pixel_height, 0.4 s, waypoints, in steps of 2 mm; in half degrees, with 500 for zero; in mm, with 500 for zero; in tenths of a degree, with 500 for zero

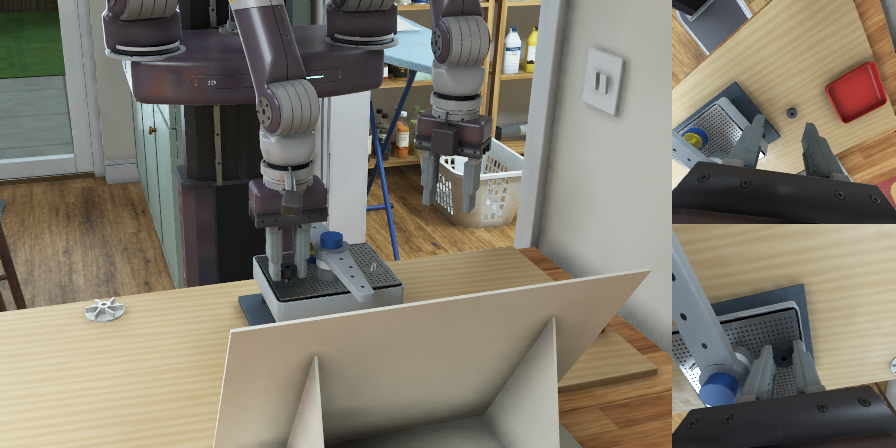R -56 521 1035, -1 100 1, -96 0 -29, 25. L 170 455 1131, 0 100 -1, 89 -1 -45, 48. Base. Camera 1519, 1 40 92, 100 -2 0

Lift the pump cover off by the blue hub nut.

R273247514500509500475 L432200532500512500500 B500500500
